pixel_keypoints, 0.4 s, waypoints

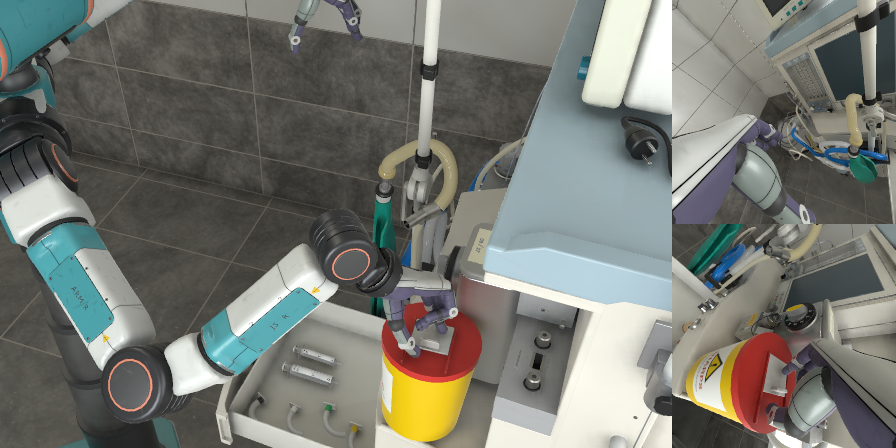R 126 160 1034, 28 91 29, 70 -41 59, 24, tips 15 22 122, 17 84 123, 6 36 87, -8 32 78, -18 33 70. L -16 -314 1262, 0 74 67, -92 26 -28, 93, tips 15 10 122, 21 -103 119, 4 -105 123, -13 -106 119, -28 -101 98. Camera 1225, 0 -74 -67

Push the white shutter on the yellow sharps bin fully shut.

R569534484581662485598642483t500500500i499490500m500500500r500500500l501500500 L490132500
